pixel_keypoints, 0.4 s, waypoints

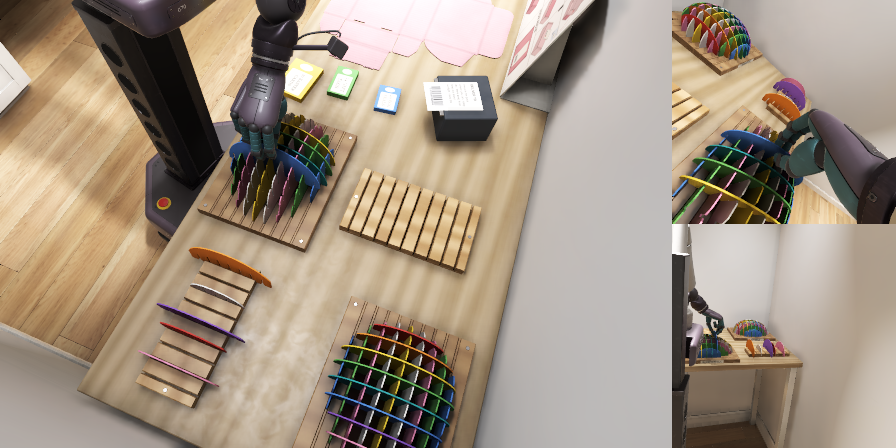R -116 -134 764, -7 53 84, -28 80 -53, 6, tips 15 36 124, 24 57 125, 7 58 126, -10 41 62, -22 40 55. Base. Camera 754, 3 -44 -90

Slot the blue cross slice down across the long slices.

R422281481429361480421378474t500500500i500500500m500500500r500500503l500499504 B500500500
